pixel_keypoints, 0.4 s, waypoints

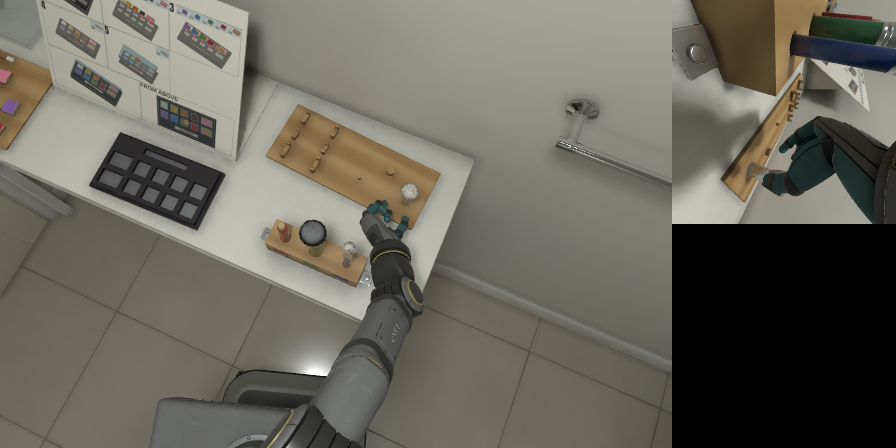R 103 -21 940, 52 -42 74, -76 -62 19, 21, tips 12 16 104, 13 62 106, 5 37 62. Camera 947, 0 -29 -96

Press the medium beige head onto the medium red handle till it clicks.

R531516521t500500500i500500500m500500499
